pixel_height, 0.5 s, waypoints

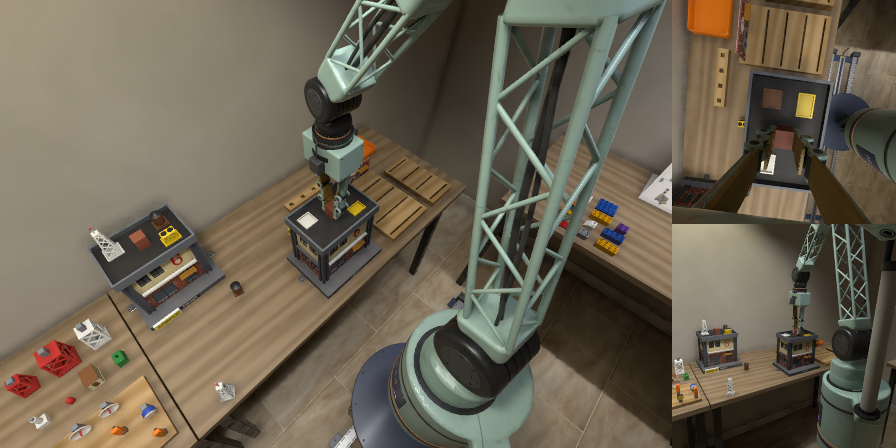R -4 702 582, 0 100 0, 70 0 -71, 31. Base. Camera 930, 1 80 60, 100 -1 0

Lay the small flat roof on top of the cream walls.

R332207218500500500469 B500500500
